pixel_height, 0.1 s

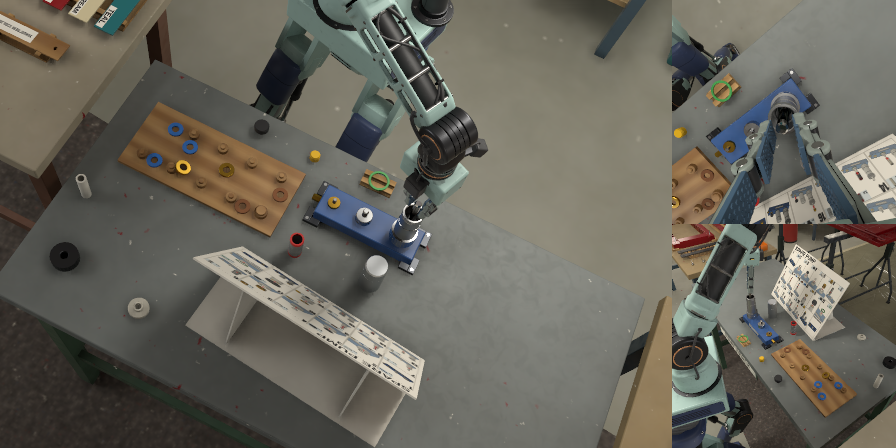R 313 1291 624, 7 99 7, 66 1 -75, 23. Base. Camera 1495, 11 91 40, 99 -12 0

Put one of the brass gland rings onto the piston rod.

R411190235500498500505
